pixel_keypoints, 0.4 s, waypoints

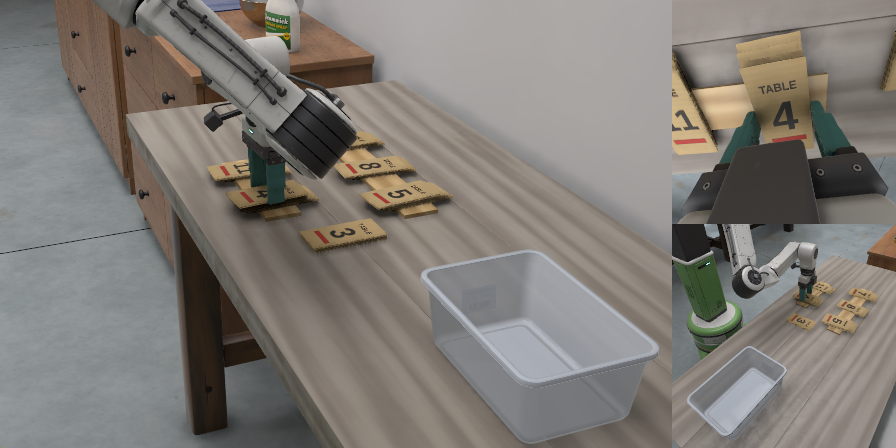R -119 -62 1638, 0 90 44, 45 39 -80, 66. Base. Camera 1498, 0 -90 -44

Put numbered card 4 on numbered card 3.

R482357465473445466492472466 B500500500
